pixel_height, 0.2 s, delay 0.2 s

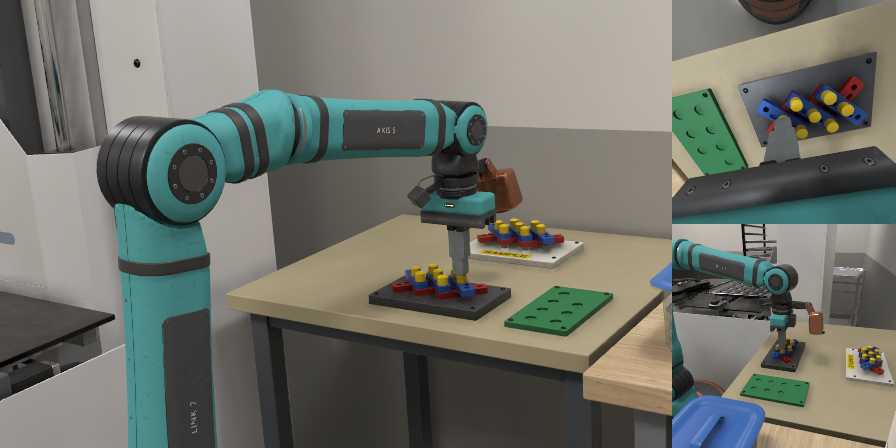R 160 486 1542, 0 100 0, -81 0 59, 0. Camera 549, -2 25 97, 100 8 0

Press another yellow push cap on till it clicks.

R455257069500500500501
